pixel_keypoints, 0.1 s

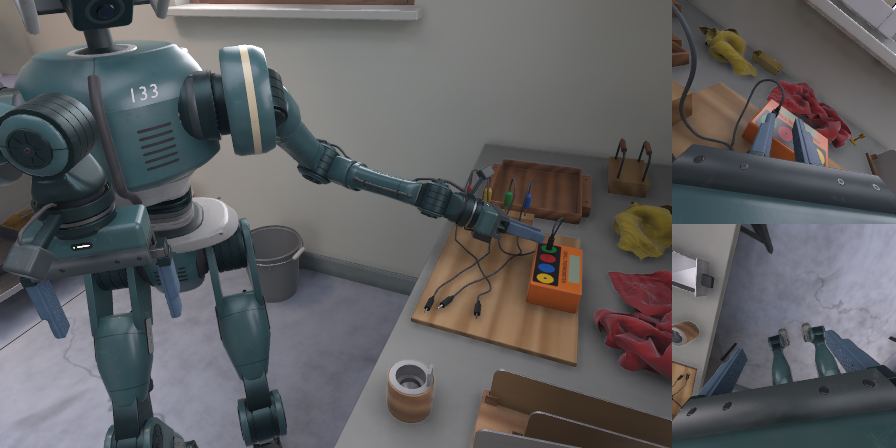R -242 100 507, 4 85 52, -97 15 -17, 110. L 393 21 902, 94 33 -7, -16 24 -96, 25. Base. Camera 598, -4 -85 -52

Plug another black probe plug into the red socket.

L634473479693517480685516483 B500500500
